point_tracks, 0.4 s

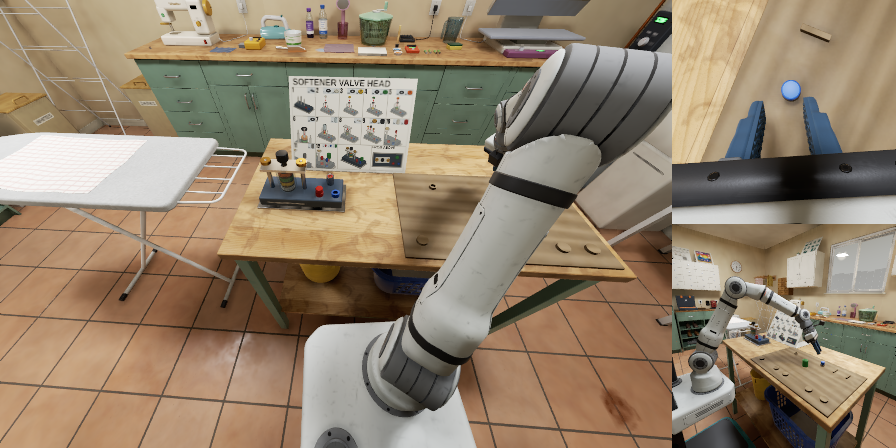R 518 -165 697, 46 40 79, 40 70 -59, 33. Base. Camera 527, 0 -63 -77
0: (507.5, 143.6, 0.601)
1: (494.7, 165.1, 0.712)
2: (509.0, 174.8, 0.681)
base: (0.000, 0.000, 0.000)

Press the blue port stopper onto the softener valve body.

0: (516.1, 142.5, 0.608)
1: (503.5, 164.4, 0.717)
2: (517.5, 174.1, 0.685)
